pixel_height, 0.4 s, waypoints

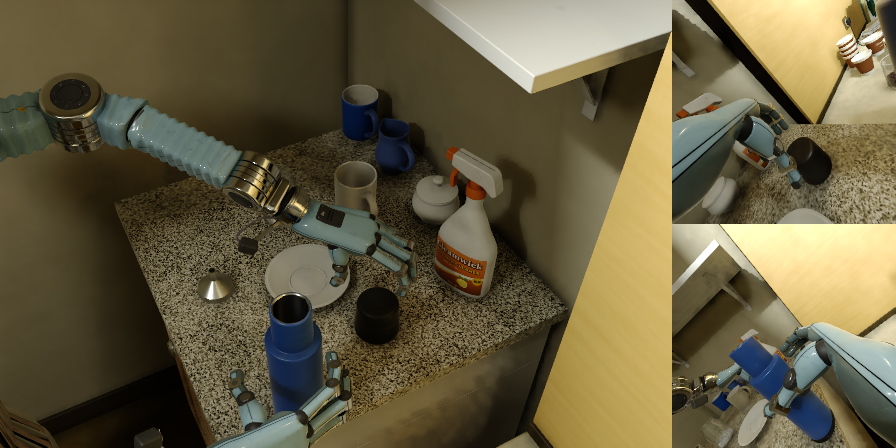R -75 780 515, -12 17 98, 99 -5 13, 106, tips 16 28 127, 25 150 128, 6 150 127, -11 150 122, -27 151 107. L 41 853 729, 12 99 -3, -96 12 23, 91, tips 16 -35 127, 25 -143 127, 6 -143 127, -11 -142 122, -28 -145 107. Camera 956, -1 70 71, 100 1 0

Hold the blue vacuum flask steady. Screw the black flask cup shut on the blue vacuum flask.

R285355140500500500495t500502500i500498500m500499500r500499500l499502498 L370301059502500508494t500498500i500503500m500503500r500501500l500501500
